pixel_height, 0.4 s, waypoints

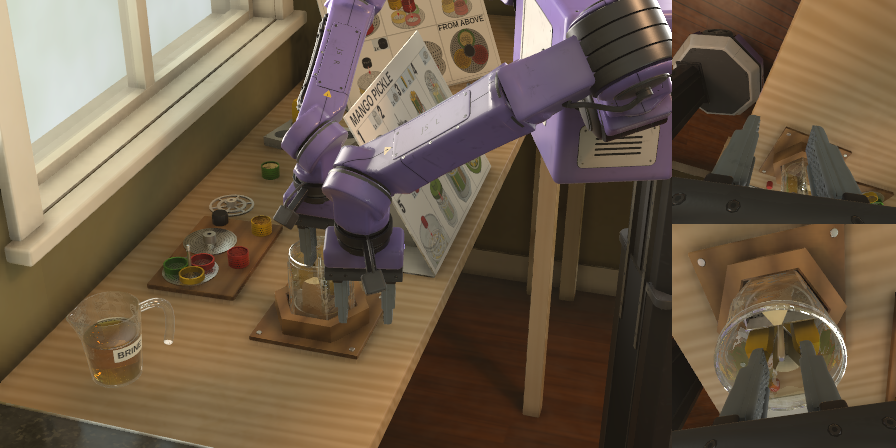R -40 846 1428, 3 99 11, -94 -1 34, 32. L 18 777 1183, 1 98 21, -100 -1 8, 46. Base. Camera 944, -1 48 88, 100 3 0

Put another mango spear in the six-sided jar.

R317240138 L365308167 B500500500
